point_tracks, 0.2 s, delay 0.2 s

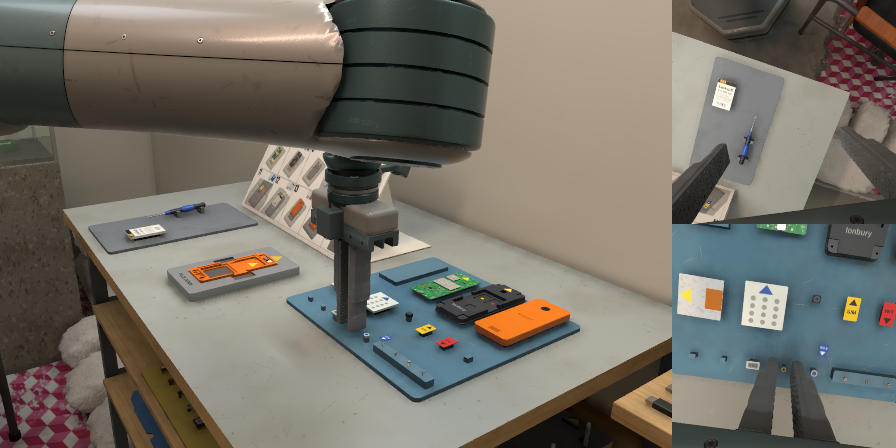R 20 124 787, 0 95 33, 55 27 -79, 16. L -454 -253 1156, -1 94 33, -87 -17 47, 128. Base. Camera 402, 0 -94 -33
0: (351.5, 231.4, 0.748)
1: (342.9, 310.6, 0.801)
2: (358.0, 321.2, 0.773)
10: (96.0, 30.0, 1.117)
11: (78.7, 91.9, 1.191)
12: (130.4, 96.9, 1.122)
base: (0.000, 0.000, 0.000)

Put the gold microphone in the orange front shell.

0: (351.6, 231.5, 0.748)
1: (344.7, 312.0, 0.798)
2: (356.4, 320.2, 0.776)
10: (95.8, 30.0, 1.117)
11: (78.6, 92.0, 1.191)
12: (130.3, 96.8, 1.122)
